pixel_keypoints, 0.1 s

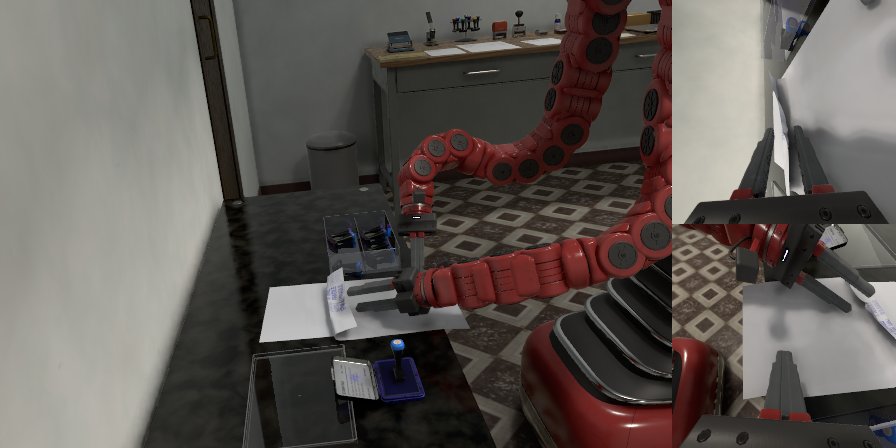R 168 114 1232, -3 95 -30, -98 3 17, 0. L 43 143 1145, -81 19 55, 44 82 37, 28. Camera 1075, -9 -92 -37

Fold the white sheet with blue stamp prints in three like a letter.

R579500501585583501575583501 L565601509515625507505596508
